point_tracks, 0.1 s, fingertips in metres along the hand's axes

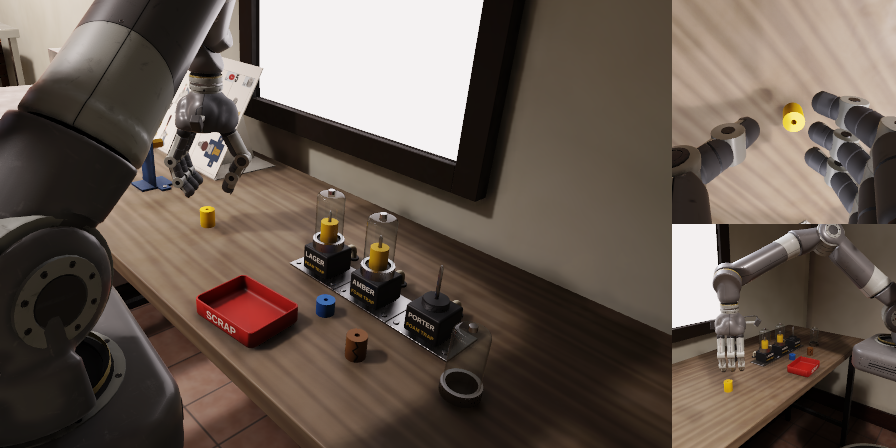R -245 -83 1018, -6 91 42, -100 -7 0, 46, tips 0 -35 176, 30 33 178, 0 34 178, -30 33 178. Camera 485, 6 -90 -43
0: (206.7, 119.5, 0.968)
1: (226.1, 181.4, 1.018)
2: (192.6, 179.2, 1.018)
3 thumb: (0.000, -0.035, 0.176)
4 index: (0.030, 0.033, 0.178)
5 middle: (0.000, 0.034, 0.178)
6 ring: (-0.030, 0.033, 0.178)

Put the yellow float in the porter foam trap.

0: (203.8, 132.0, 0.991)
1: (222.9, 191.7, 1.043)
2: (190.3, 189.4, 1.043)
